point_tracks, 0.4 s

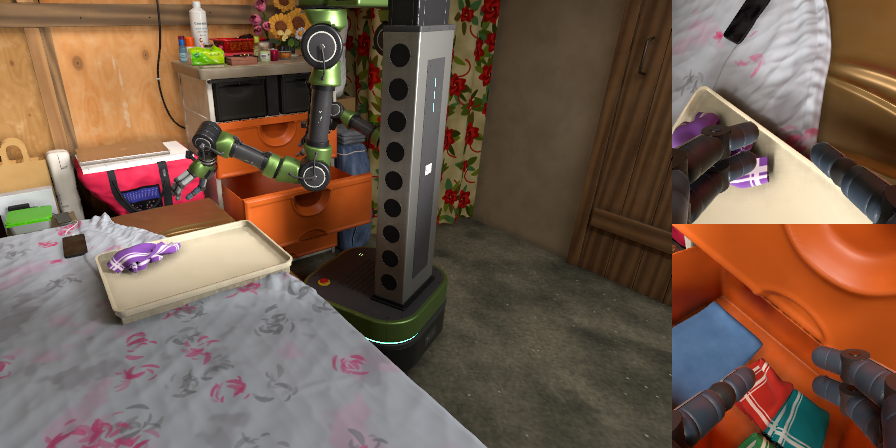R -153 -320 2002, -62 37 69, 28 -72 64, 39, tips 0 -29 145, 12 28 146, -12 27 146. L -504 -96 1526, -63 74 23, 41 6 91, 37, tips 0 28 145, 12 -26 147, -12 -27 146. Base. Camera 1192, 0 -91 -41
0: (316.1, 135.1, 1.919)
1: (297.5, 153.3, 1.983)
2: (302.0, 144.9, 2.021)
3: (0.000, -0.029, 0.145)
4: (0.012, 0.028, 0.146)
5: (-0.012, 0.027, 0.146)
10: (202.9, 166.0, 1.498)
11: (188.4, 195.0, 1.552)
12: (176.1, 192.9, 1.500)
13: (0.000, 0.028, 0.145)
14: (0.012, -0.026, 0.147)
15: (-0.012, -0.027, 0.146)
base: (0.000, 0.000, 0.000)

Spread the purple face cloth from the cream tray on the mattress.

0: (317.1, 135.3, 1.916)
1: (297.2, 152.7, 1.976)
2: (300.1, 142.9, 2.011)
5: (-0.012, 0.028, 0.146)
10: (199.4, 167.0, 1.492)
11: (186.1, 197.1, 1.545)
12: (174.7, 196.2, 1.491)
14: (0.012, -0.026, 0.146)
base: (0.000, 0.000, -0.001)
